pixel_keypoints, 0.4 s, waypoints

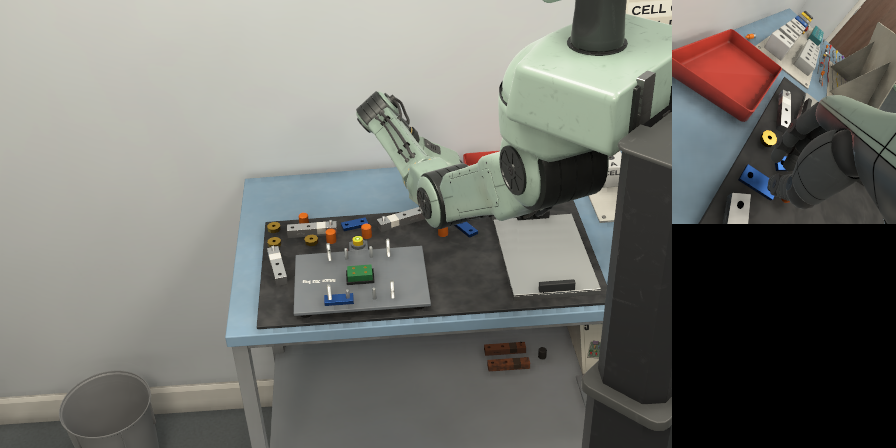R 227 -57 2039, 9 82 57, 100 -5 -7, 15, tips 19 39 149, 31 73 150, 8 73 150, -13 49 80. Base. Camera 1222, -8 -81 -58

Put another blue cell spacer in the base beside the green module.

R601413511593481511609480511t500500500m500500500r500500500
